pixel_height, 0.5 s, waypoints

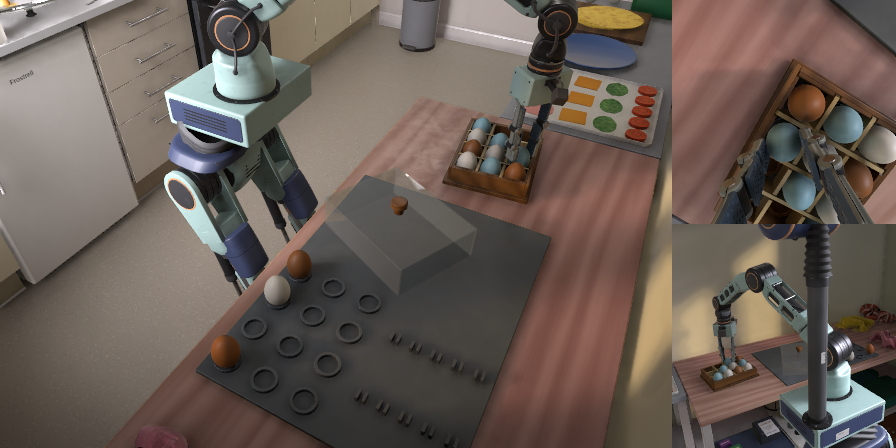R 399 645 952, 1 100 0, -93 1 -37, 38. Base. Camera 720, 0 67 74, 100 0 0

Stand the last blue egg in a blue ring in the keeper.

R521150068500500500498
